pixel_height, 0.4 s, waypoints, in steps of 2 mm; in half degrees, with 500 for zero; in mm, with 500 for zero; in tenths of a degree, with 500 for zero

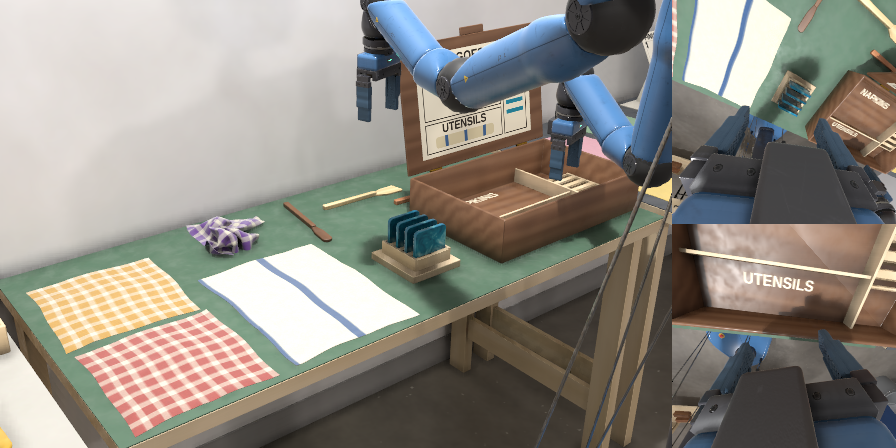R 527 698 1797, 0 100 0, 59 0 81, 94. L 84 514 1674, 0 100 0, 59 0 81, 94. Base. Camera 1678, 0 42 91, 100 1 0

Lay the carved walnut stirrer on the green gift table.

R563167491500500500500 L376109582500500500500 B514569462
